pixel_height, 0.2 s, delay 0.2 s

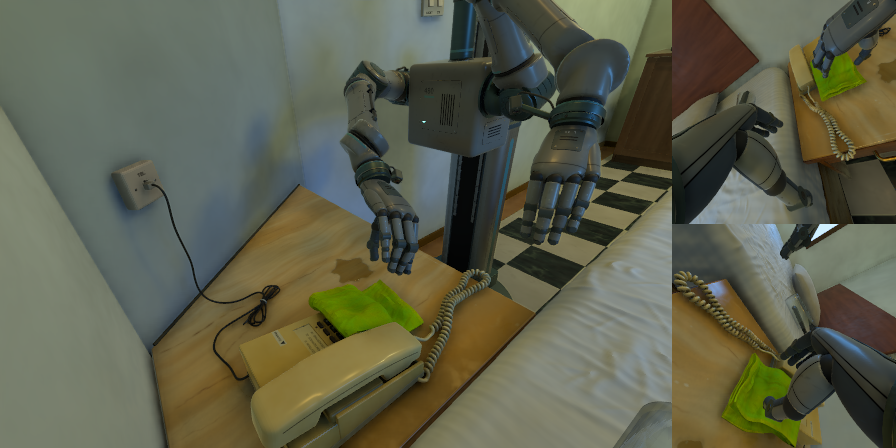R 61 313 418, -24 89 -39, 54 -21 -82, 60, tips 15 10 122, 21 85 123, 4 85 123, -12 86 120, -28 86 105. L 291 252 419, 0 100 0, 59 0 81, 93, tips 15 10 122, 21 -103 119, 4 -105 123, -13 -106 119, -28 -102 98. Camera 404, -5 49 87, 100 9 0

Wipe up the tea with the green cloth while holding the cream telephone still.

R388263081500500500501t500499500i500500500m500500500r500499500l500500500 L534220143
